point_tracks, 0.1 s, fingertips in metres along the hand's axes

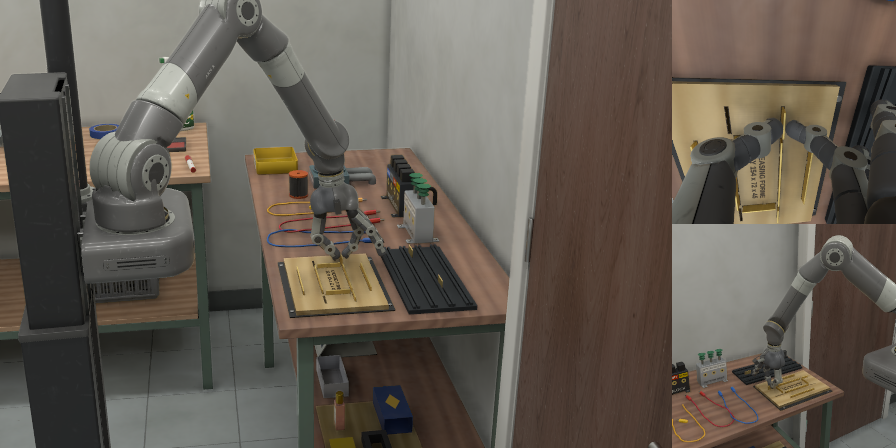R 11 64 2164, 12 91 39, 98 -16 9, 2, tips 0 -13 175, 30 101 174, 0 12 177, -30 95 176. Base. Camera 911, 1 -93 -38
0: (333.7, 203.7, 2.117)
1: (335.0, 250.1, 2.163)
2: (343.9, 248.6, 2.165)
3 thumb: (0.000, -0.013, 0.175)
4 index: (0.030, 0.101, 0.174)
5 middle: (0.000, 0.012, 0.177)
6 ring: (-0.030, 0.095, 0.176)
base: (0.000, 0.000, 0.000)

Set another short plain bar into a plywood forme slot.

0: (338.6, 200.8, 2.117)
1: (335.3, 247.7, 2.161)
2: (345.4, 246.7, 2.164)
3 thumb: (0.000, -0.015, 0.175)
4 index: (0.030, 0.111, 0.168)
6 ring: (-0.030, 0.108, 0.169)
